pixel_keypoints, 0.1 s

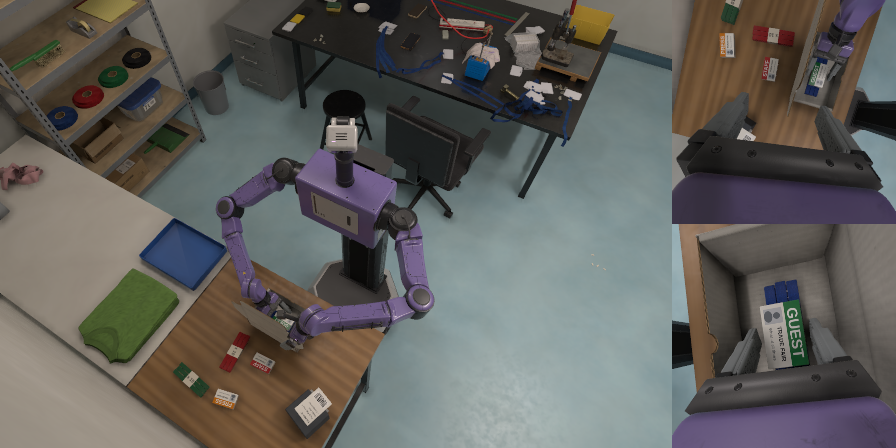R -220 391 1856, 52 68 52, -51 73 -44, 68. L -149 370 1528, -41 38 83, 42 -72 55, 94. Base. Camera 1800, -4 -54 -84

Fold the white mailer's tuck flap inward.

R429614500 L463646505461630505442670513
